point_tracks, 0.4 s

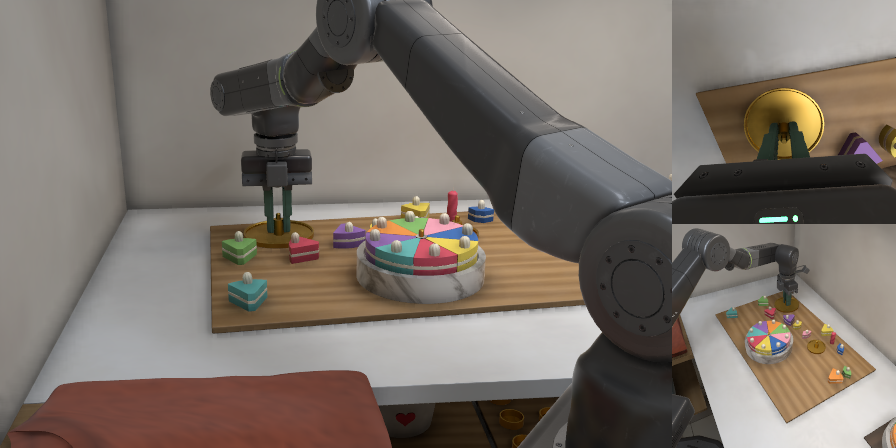R -95 0 1267, 1 94 34, 100 -3 7, 15. Base. Camera 462, 0 -94 -34
0: (275.3, 152.3, 1.227)
1: (266.9, 223.4, 1.266)
2: (288.3, 222.7, 1.269)
base: (0.000, 0.000, 0.000)

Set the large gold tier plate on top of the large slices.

0: (282.0, 119.8, 1.199)
1: (277.9, 193.3, 1.239)
2: (290.3, 193.0, 1.241)
